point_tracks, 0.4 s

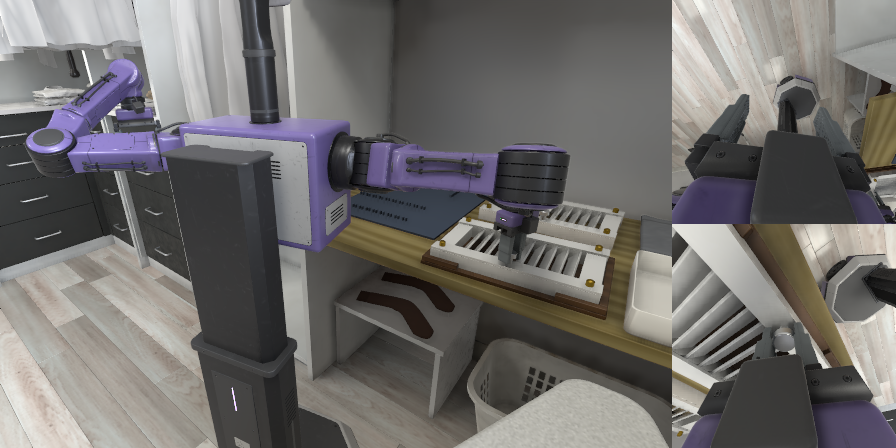R 433 78 925, 2 92 40, -88 21 -42, 29. L -591 -227 1140, 2 92 40, 90 -19 38, 94. Base. Camera 528, -2 -92 -40
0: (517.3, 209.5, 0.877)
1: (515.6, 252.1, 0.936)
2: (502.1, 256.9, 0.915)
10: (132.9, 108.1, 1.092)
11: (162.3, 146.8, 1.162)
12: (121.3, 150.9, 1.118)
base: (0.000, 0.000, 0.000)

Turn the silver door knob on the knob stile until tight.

0: (517.3, 209.6, 0.877)
1: (513.2, 249.7, 0.947)
2: (504.6, 259.4, 0.903)
10: (132.8, 108.2, 1.093)
11: (162.3, 146.8, 1.162)
12: (121.3, 151.0, 1.119)
